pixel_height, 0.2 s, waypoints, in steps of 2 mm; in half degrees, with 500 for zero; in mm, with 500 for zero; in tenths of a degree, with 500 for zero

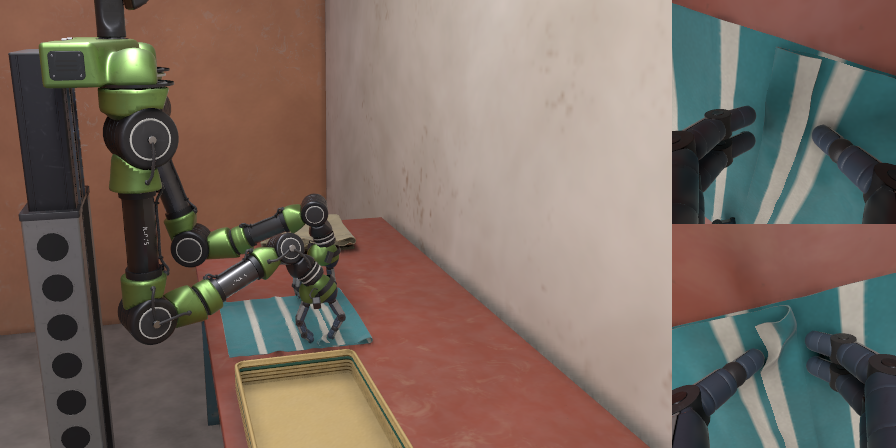R -38 721 1536, 5 100 2, -100 5 -7, 33, tips 0 -25 145, 12 25 146, -12 25 146. L -73 709 1767, -33 92 -18, 85 38 37, 45, tips 0 32 145, 12 -31 147, -12 -31 147. Base. Camera 1539, 0 28 96, 100 0 0

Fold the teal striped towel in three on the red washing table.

R319333409500500499471t500509497i500492498m500492498 L309293414500500500501t500501500i500500500m500501500 B499500500
